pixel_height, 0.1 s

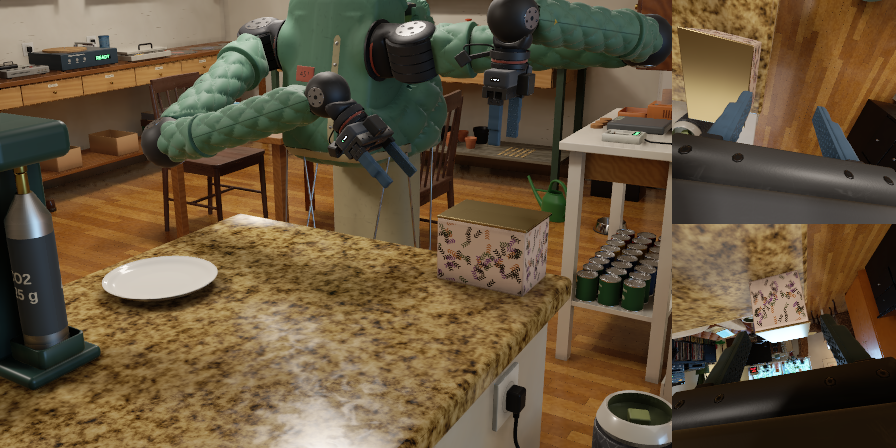R 105 375 1405, 61 67 -43, 57 0 82, 80. L 297 301 1392, -3 100 2, 57 0 82, 70. Camera 533, -1 32 95, 100 3 0

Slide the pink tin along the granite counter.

R395170164500500500500 L503133231500500500500
